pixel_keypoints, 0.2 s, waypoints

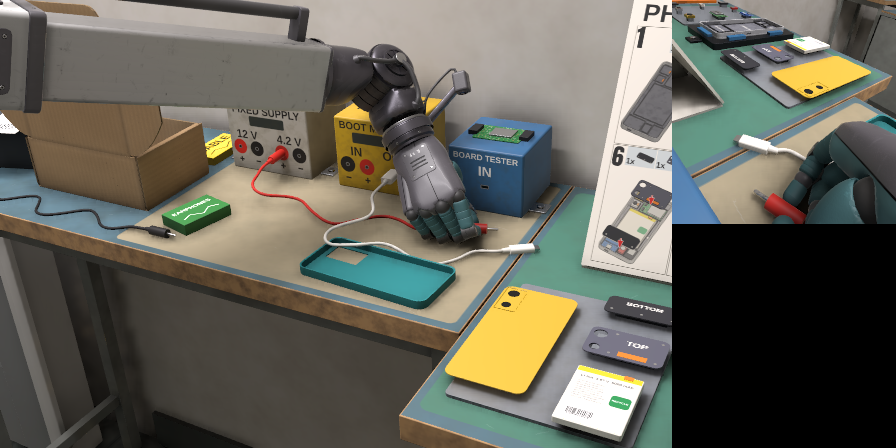R 173 14 1049, 54 74 40, -3 49 -87, 0, tips 18 36 103, 19 60 103, 6 35 84, -9 31 76, -18 32 68. Base. Camera 505, -8 -88 -46

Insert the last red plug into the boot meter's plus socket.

R591400499t501507498i502493497m500498496r500499496l502500496
